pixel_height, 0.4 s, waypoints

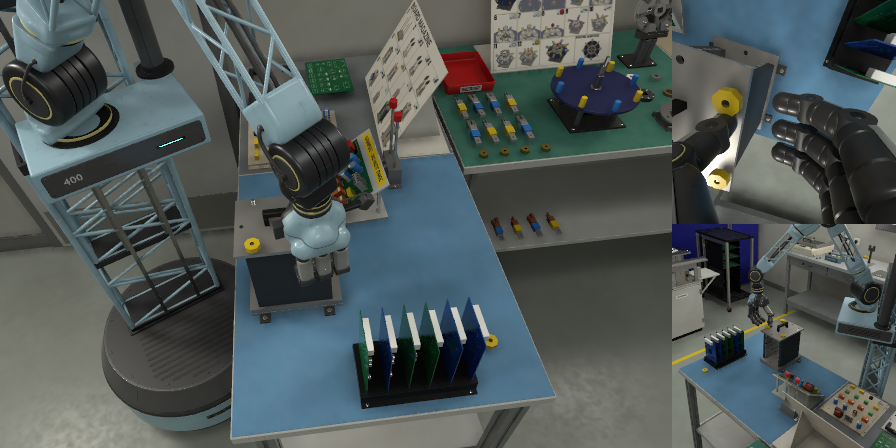R -62 699 528, -4 99 11, 34 12 -93, 38, tips 0 -63 176, 30 -3 169, 0 -3 168, -30 -3 168. Base. Camera 928, -3 75 66, 100 4 0

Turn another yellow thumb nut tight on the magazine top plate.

R331253228501501501505t500496500i500500500m500499500r500500500 B500500500
